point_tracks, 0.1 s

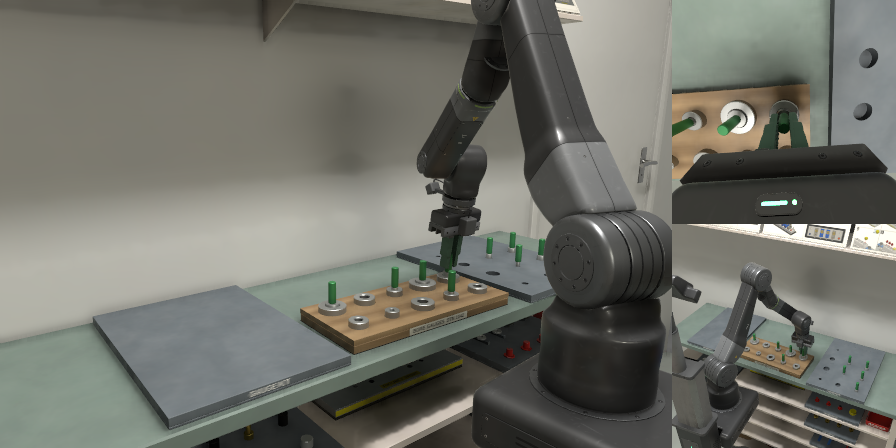R 250 83 1192, -8 94 34, 82 -13 56, 14. Base. Camera 420, 0 -97 -23
0: (456.1, 209.0, 1.151)
1: (442.4, 261.7, 1.182)
2: (453.2, 259.1, 1.201)
base: (0.000, 0.000, 0.000)

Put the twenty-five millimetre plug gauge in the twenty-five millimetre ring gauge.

0: (455.9, 210.8, 1.152)
1: (444.4, 262.9, 1.187)
2: (450.8, 261.3, 1.198)
